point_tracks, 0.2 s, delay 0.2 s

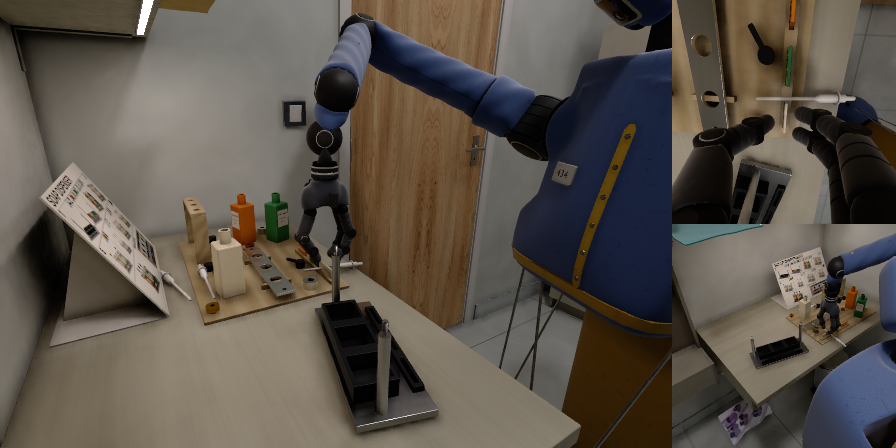R -24 68 841, 0 95 31, 88 -15 45, 24, tips 0 -24 177, 15 23 178, -15 23 178. Base. Camera 401, 0 -95 -31
0: (324.1, 202.4, 0.804)
1: (316.1, 253.8, 0.831)
2: (332.9, 250.3, 0.851)
3: (0.000, -0.024, 0.177)
4: (0.015, 0.023, 0.178)
5: (-0.015, 0.023, 0.178)
base: (0.000, 0.000, 0.000)

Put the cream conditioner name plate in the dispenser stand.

0: (325.2, 204.8, 0.805)
1: (318.4, 255.8, 0.833)
2: (332.8, 252.8, 0.850)
3: (0.000, -0.019, 0.177)
4: (0.015, 0.017, 0.178)
5: (-0.015, 0.017, 0.178)
